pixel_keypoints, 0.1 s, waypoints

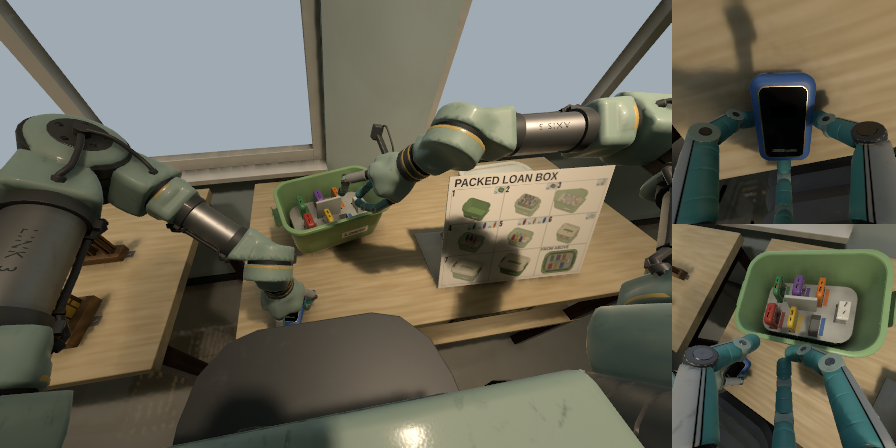R 51 -61 516, -49 24 84, 86 24 44, 23, tips 0 -39 147, 8 5 146, -9 5 147. L -113 221 569, 0 65 76, 91 -31 26, 63, tips 0 40 146, 34 -21 146, -33 -19 146. Base. Head -9 49. Camera 1391, 0 -66 -76

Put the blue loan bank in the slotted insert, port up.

R561422478512452479531461486t500500500i499501500m500500500 L444599494467622491441638499t500483495i479515492m519511493 B500500500 E503499
